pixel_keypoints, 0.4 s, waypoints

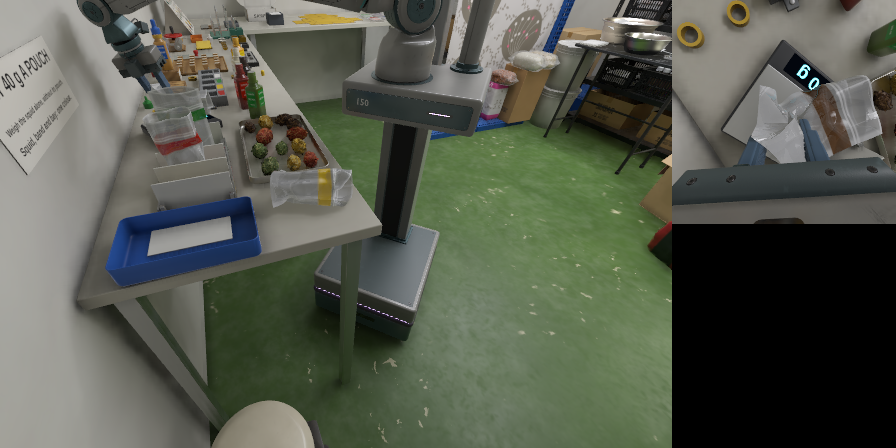R -495 -368 874, 18 58 79, 98 -12 -14, 37. Base. Camera 1236, 0 -75 -66

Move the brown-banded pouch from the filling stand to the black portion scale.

R299247505320313504335308505 B500500500
